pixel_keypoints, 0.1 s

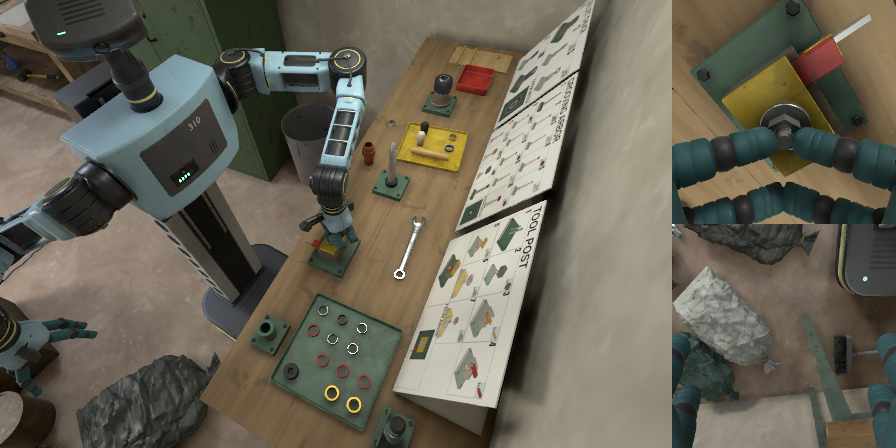R -572 274 752, 9 56 83, 54 -72 43, 112, tips 19 -66 131, 19 66 131, -19 66 131, -19 -66 131. L 6 33 956, 8 56 83, -49 -70 52, 7, tips 19 12 107, 19 -11 108, -19 -5 108, -19 5 108. Base. Camera 1741, -9 -56 -83

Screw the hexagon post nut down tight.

R177671500t500500500i500500500m500500500r500500500 L497480498502516497503525500t500500500i500501499m500500499r500500499 B500500500
